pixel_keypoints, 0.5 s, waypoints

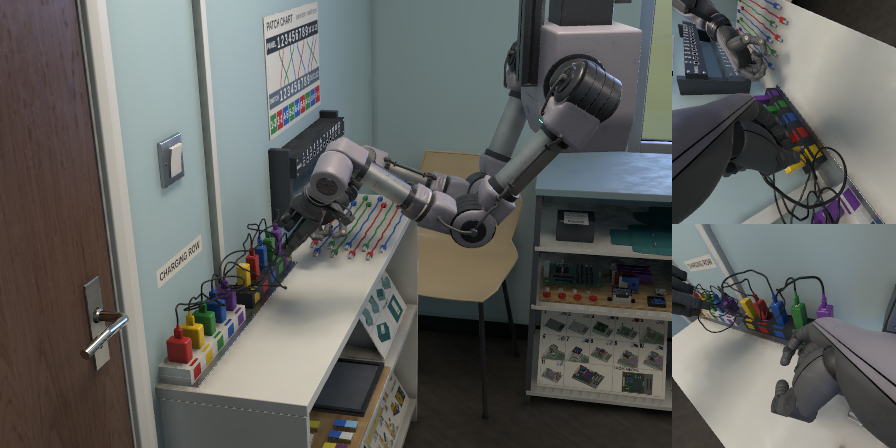R -19 41 1972, 15 86 -48, -98 18 1, 9, tips 15 29 109, 22 63 109, 5 44 74, -11 40 66, -27 38 59. L -104 52 1757, -62 76 17, -15 10 -98, 6, tips 22 -38 125, 21 -52 120, 5 -66 125, -11 -32 67, -26 -32 61. Base. Camera 785, -3 -94 -34

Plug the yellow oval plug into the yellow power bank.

R484461499498522499483527499i500500500m500500500r500500500l500500500 L486471499450536501452533497t504468484i499521487m500500500r500500500l500499500 B503476513
